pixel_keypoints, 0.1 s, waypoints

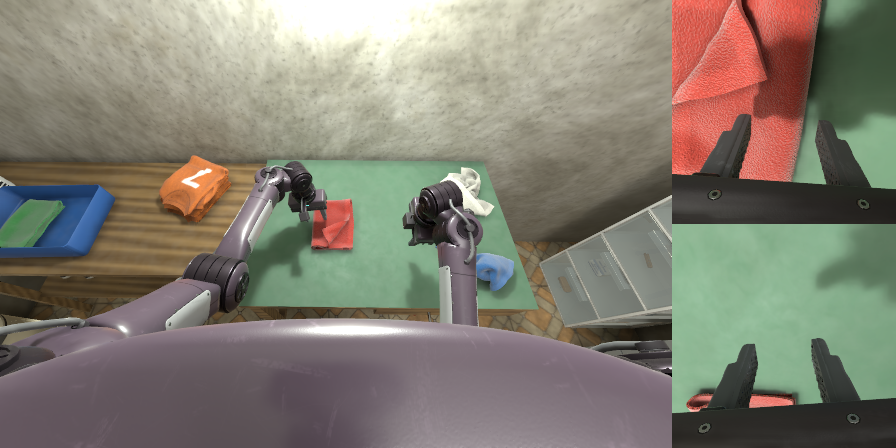R 214 28 707, 0 37 93, 1 93 -37, 44. L -68 -24 852, 17 49 86, -99 9 15, 52. Base. Head 0 60. Camera 779, 0 -50 -87

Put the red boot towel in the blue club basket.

R588488499 L470459508 E505498
